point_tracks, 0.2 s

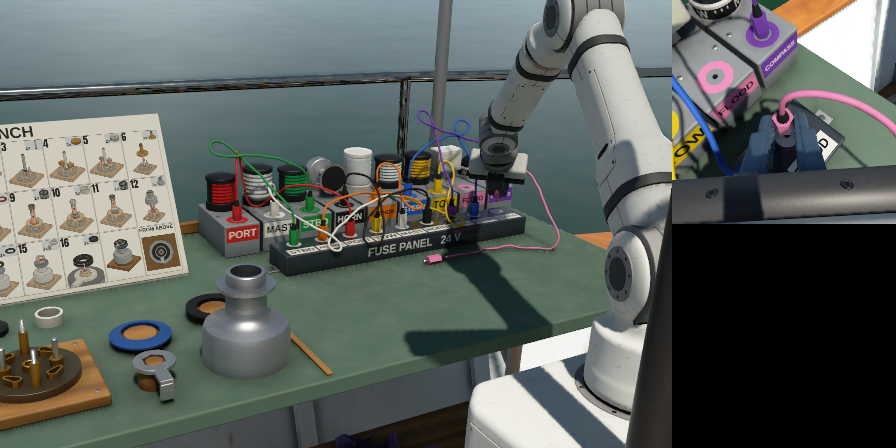R 342 -73 1684, 18 44 88, 96 13 -26, 16. Camera 1429, 3 -94 -34
0: (497.1, 159.4, 1.579)
1: (488.3, 187.4, 1.689)
2: (505.8, 189.4, 1.680)

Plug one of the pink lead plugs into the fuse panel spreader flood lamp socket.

0: (496.4, 167.2, 1.584)
1: (491.4, 194.7, 1.692)
2: (501.1, 195.9, 1.687)
